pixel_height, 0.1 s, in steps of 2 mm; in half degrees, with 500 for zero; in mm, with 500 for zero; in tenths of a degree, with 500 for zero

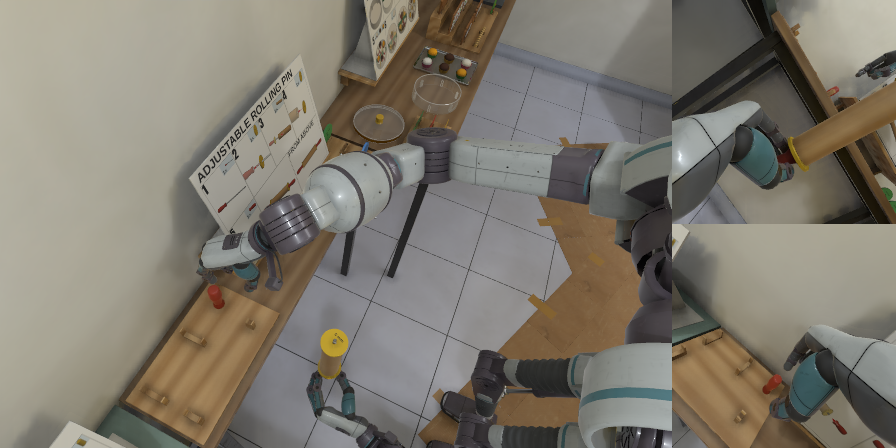R -174 822 393, -6 100 -3, -98 -5 18, 37, tips 21 19 153, 21 97 155, 9 54 93. L 48 1160 297, -17 -3 98, 98 -2 17, 18, tips 21 -38 153, 29 -74 155, 6 -78 155. Base. Camera 1804, 5 83 55, 100 -6 0

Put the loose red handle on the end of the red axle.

R213278480503507496501t500500500i500500500m500500500 L328372322500500500485t504474491i500517494m500509497 B500500500
